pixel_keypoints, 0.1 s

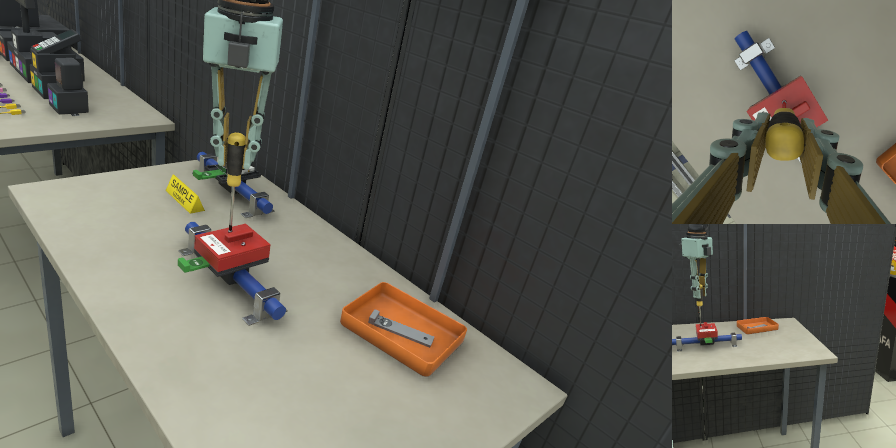R -184 -132 997, -15 87 47, 99 13 8, 32. Base. Camera 651, 16 -87 -47

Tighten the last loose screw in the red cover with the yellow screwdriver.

R403298501389389508410398493 B500500500
